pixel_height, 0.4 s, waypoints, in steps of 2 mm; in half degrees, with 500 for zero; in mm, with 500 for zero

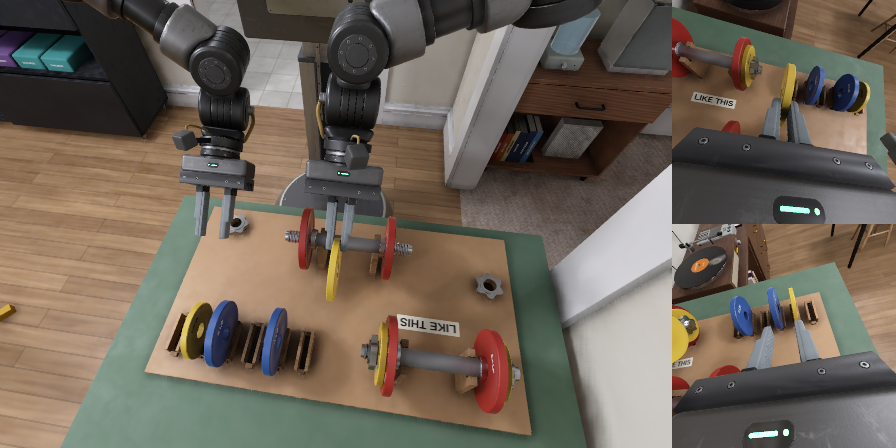R -213 492 318, -12 57 -81, -99 0 14, 30. L -2 462 276, -11 71 -69, -99 -1 15, 11. Camera 1500, -1 83 56, 100 1 0

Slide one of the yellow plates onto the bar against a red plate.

R211233501500500500499 L428242510494500501489
